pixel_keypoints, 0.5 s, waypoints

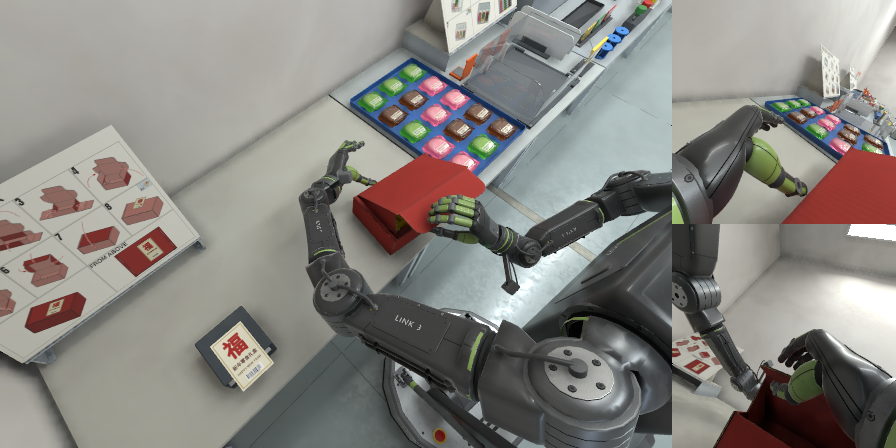R 213 -1 747, -95 -11 28, -19 -52 -84, 31, tips 15 24 124, 21 69 126, 4 70 125, -12 70 122, -27 73 109. L 81 -164 932, 78 -9 61, 29 93 -24, 96, tips 16 12 122, 21 -104 125, 4 -106 125, -13 -107 121, -28 -104 102. Base. Camera 1597, 0 -48 -87

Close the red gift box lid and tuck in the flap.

R653504505594501504594483512t500503500i500497500m500498500r500497500l500497500 L494407499536437499522380500t500500500i500498500m500500500r500501500l500500500 B500500500
